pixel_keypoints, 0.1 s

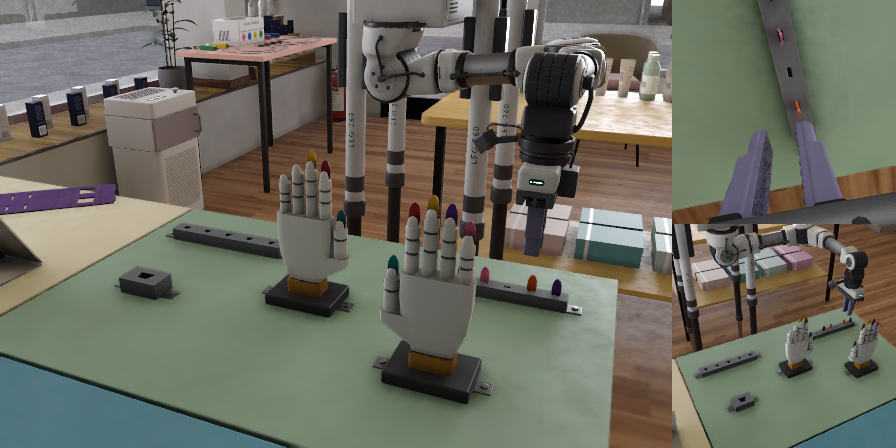R 274 26 873, 1 92 39, 41 -36 84, 20. Base. Camera 459, -1 -92 -38

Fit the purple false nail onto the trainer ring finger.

R726434511713563510716546510 B500500500
